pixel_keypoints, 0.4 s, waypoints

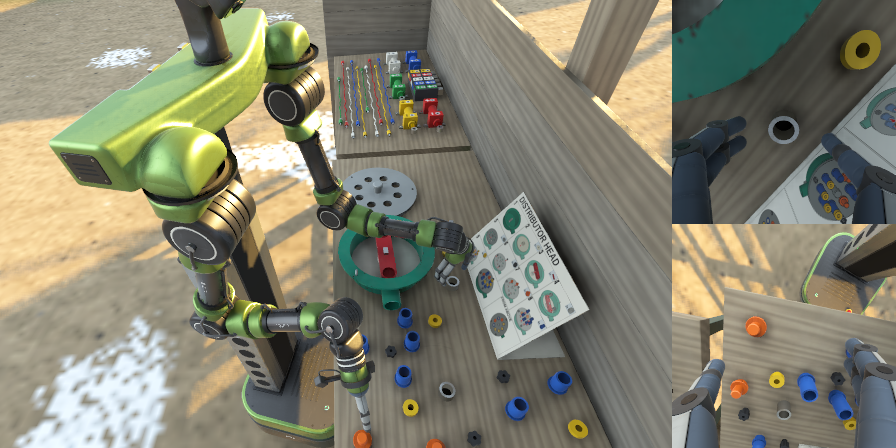R 47 400 867, 8 70 71, -29 -67 68, 126, tips 0 -75 146, 12 74 147, -12 74 147. L 383 161 1200, 6 69 72, 85 -41 32, 82, tips 0 50 146, 12 -49 146, -12 -48 146. Base. Camera 1888, -7 -69 -72

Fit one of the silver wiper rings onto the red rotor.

R517719500i500500500m500500500 L622539503626564501604583504t500496500i500504500m500504500 B500500500
